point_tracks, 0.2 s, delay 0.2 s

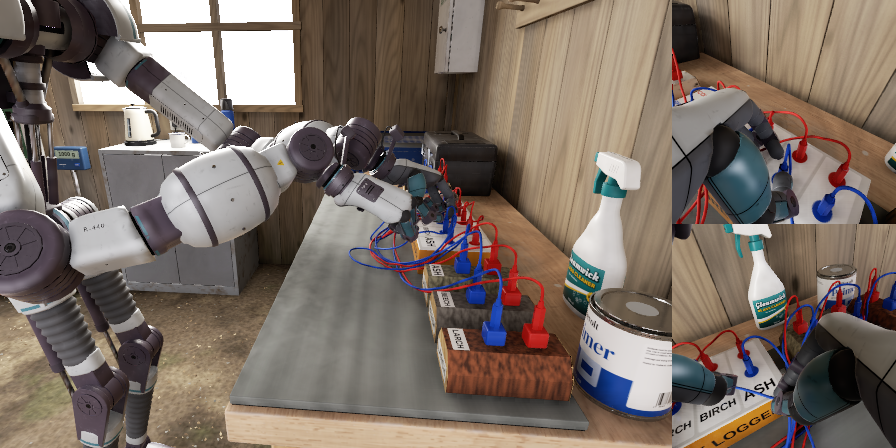R 143 20 790, 47 59 66, 67 24 -70, 0, tips 22 48 154, 25 62 154, 9 56 79. L 234 -6 863, 44 89 -15, -71 24 -66, 7, tips 24 -39 133, 26 -80 135, 9 -53 89. Base. Camera 377, 0 -94 -33
0: (383.9, 194.5, 0.711)
1: (403.8, 231.7, 0.797)
2: (411.9, 234.3, 0.783)
3: (0.022, 0.048, 0.154)
4: (0.025, 0.062, 0.154)
5: (0.009, 0.056, 0.079)
10: (417.8, 171.9, 0.882)
11: (440.6, 221.7, 0.854)
12: (447.2, 218.8, 0.872)
13: (0.024, -0.039, 0.133)
14: (0.026, -0.080, 0.135)
15: (0.009, -0.053, 0.089)
base: (0.000, 0.000, 0.000)

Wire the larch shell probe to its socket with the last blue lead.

0: (378.4, 199.2, 0.724)
1: (398.5, 235.4, 0.810)
2: (406.3, 238.1, 0.796)
3: (0.023, 0.063, 0.149)
4: (0.027, 0.052, 0.150)
5: (0.009, 0.054, 0.088)
10: (412.3, 160.8, 0.889)
11: (434.5, 209.9, 0.862)
12: (441.1, 207.4, 0.880)
13: (0.024, -0.039, 0.134)
14: (0.026, -0.078, 0.135)
15: (0.008, -0.056, 0.097)
base: (0.000, 0.000, 0.001)
